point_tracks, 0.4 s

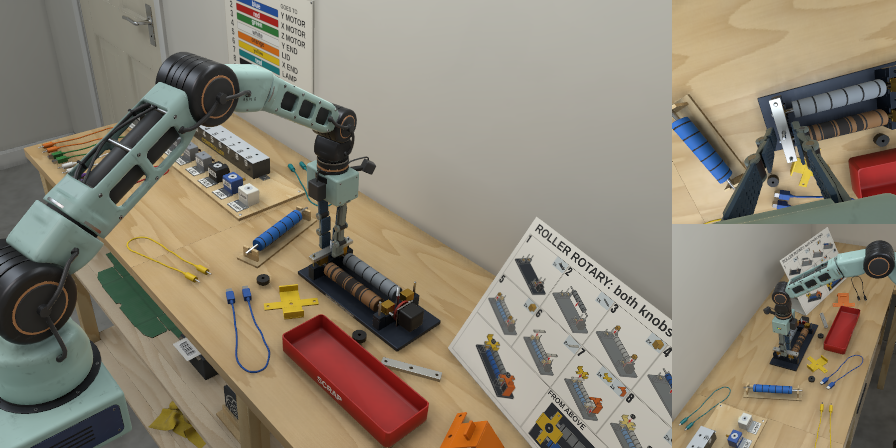R -10 39 1383, -2 83 56, 66 43 -62, 29. Base. Camera 888, 2 -83 -56
0: (331.3, 193.3, 1.316)
1: (322.9, 236.4, 1.398)
2: (337.9, 246.7, 1.368)
base: (0.000, 0.000, 0.000)

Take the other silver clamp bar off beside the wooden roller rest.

0: (331.4, 193.2, 1.316)
1: (327.3, 239.2, 1.389)
2: (333.6, 243.6, 1.376)
